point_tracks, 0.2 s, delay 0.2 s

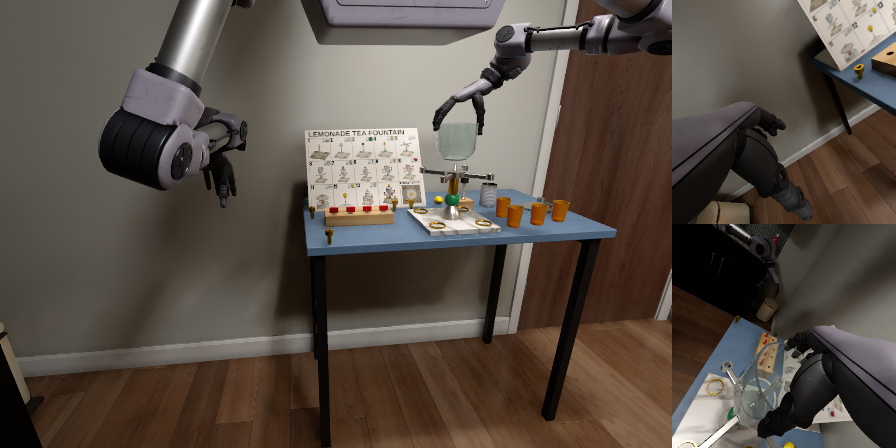R 349 -268 976, -8 94 34, -99 -12 11, 96, tips 15 -8 123, 27 112 121, 5 111 124, -16 105 122, -39 100 104. L -292 -71 923, 1 94 33, 14 33 -93, 96, tips 15 12 123, 26 -105 124, 5 -106 125, -16 -106 122, -40 -102 103. Base. Camera 361, -1 -94 -33
0: (467.4, 82.5, 0.935)
1: (479.7, 130.0, 0.969)
2: (437.6, 126.2, 0.982)
3: (0.015, -0.008, 0.123)
4: (0.027, 0.112, 0.121)
5: (0.005, 0.111, 0.124)
6: (-0.016, 0.105, 0.122)
7: (-0.039, 0.100, 0.104)
10: (220.2, 151.0, 0.884)
11: (222.3, 202.3, 0.869)
12: (229.1, 191.2, 0.978)
13: (0.015, 0.012, 0.123)
14: (0.026, -0.105, 0.124)
15: (0.005, -0.106, 0.125)
16: (-0.016, -0.106, 0.122)
17: (-0.040, -0.102, 0.103)
base: (0.000, 0.000, 0.000)

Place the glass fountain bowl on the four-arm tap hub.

0: (468.3, 83.7, 0.936)
1: (479.1, 131.0, 0.972)
2: (439.7, 127.4, 0.984)
3: (0.013, 0.019, 0.124)
4: (0.025, 0.082, 0.127)
5: (0.005, 0.090, 0.126)
6: (-0.015, 0.097, 0.123)
10: (220.3, 150.9, 0.883)
11: (222.3, 202.1, 0.869)
12: (229.1, 191.0, 0.978)
